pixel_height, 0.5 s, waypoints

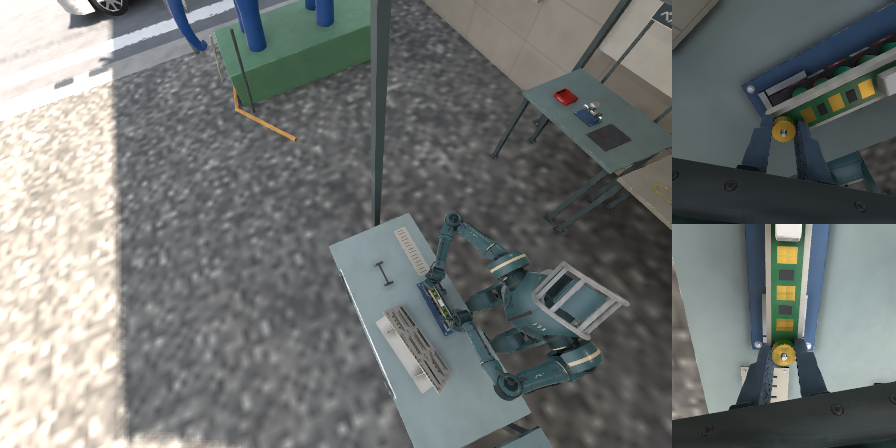R 350 1646 396, 0 100 0, -80 0 -60, 23. L 436 1645 181, 0 100 0, 32 0 95, 24. Base. Camera 1743, -11 89 44, 99 12 0

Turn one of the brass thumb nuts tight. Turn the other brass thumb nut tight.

R429283097500581500491 L452322098501581500490 B500500500
